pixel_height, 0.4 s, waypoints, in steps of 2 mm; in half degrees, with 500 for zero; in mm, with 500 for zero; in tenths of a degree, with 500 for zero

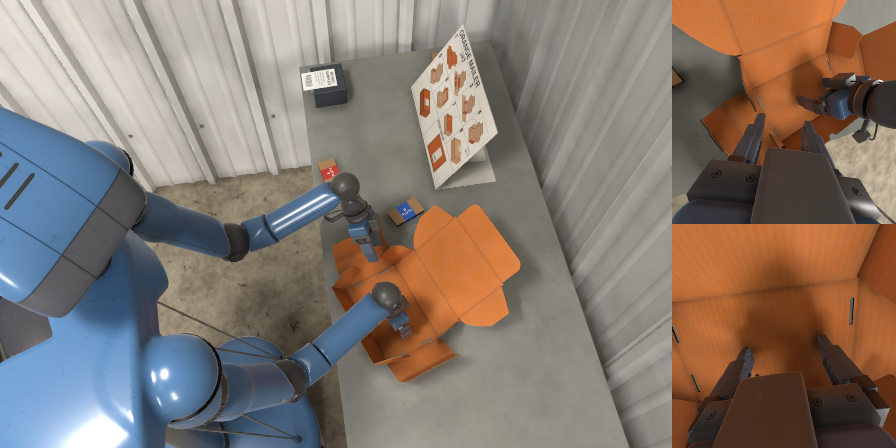R 67 1607 552, 14 99 8, 51 0 -86, 92. L 11 1470 704, 31 87 -37, -18 -33 -93, 52. Base. Camera 2404, -6 88 47, 100 6 0

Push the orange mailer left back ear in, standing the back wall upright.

R395321391497500499501 L378247459516546500519 B500500500
